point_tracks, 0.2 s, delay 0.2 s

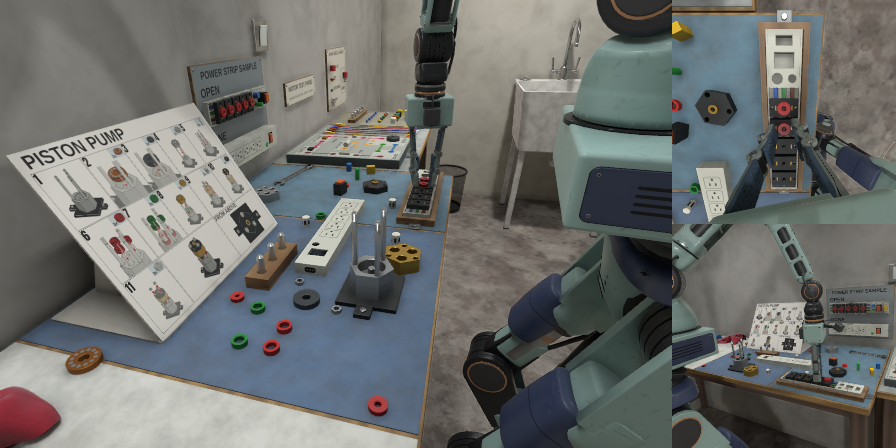R 204 -109 934, 3 90 44, 100 -2 -4, 26. Base. Camera 368, -3 -90 -44
0: (426.5, 124.0, 0.881)
1: (412.9, 176.2, 0.935)
2: (433.0, 175.8, 0.933)
base: (0.000, 0.000, 0.000)

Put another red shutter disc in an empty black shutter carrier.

0: (421.5, 106.5, 0.864)
1: (407.1, 160.9, 0.917)
2: (429.9, 160.4, 0.914)
